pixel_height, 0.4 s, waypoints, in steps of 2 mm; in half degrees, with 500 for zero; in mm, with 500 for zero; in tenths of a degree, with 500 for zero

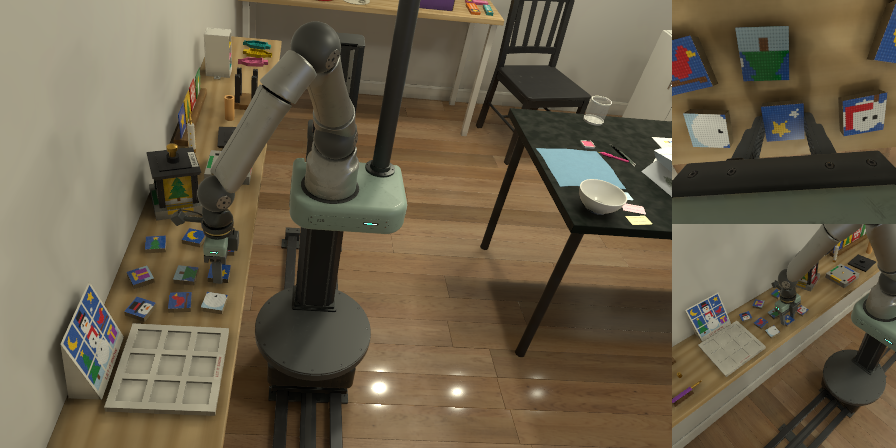R -181 939 960, 0 100 0, -1 0 100, 47. Base. Camera 1799, 6 63 78, 100 -10 0

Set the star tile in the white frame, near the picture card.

R214261448500521500489 B500500500
